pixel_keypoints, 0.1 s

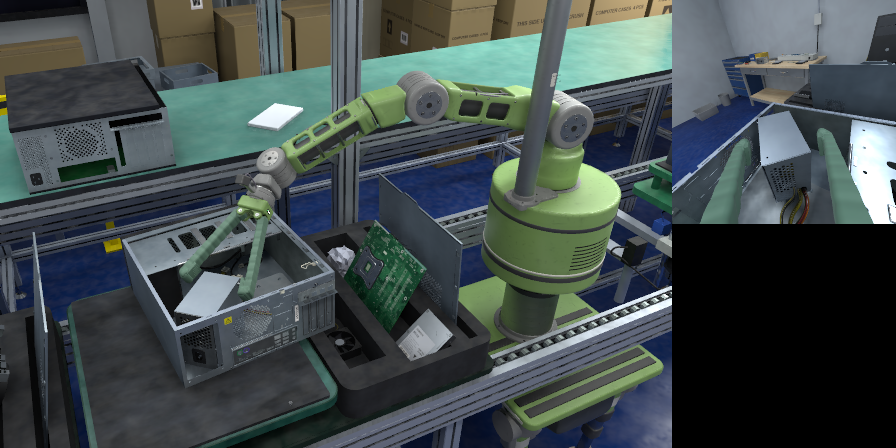R -263 131 1341, -38 83 -42, -90 -23 37, 131. Camera 1846, 0 -85 -53

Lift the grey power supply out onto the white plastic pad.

R399535494402618493346590493
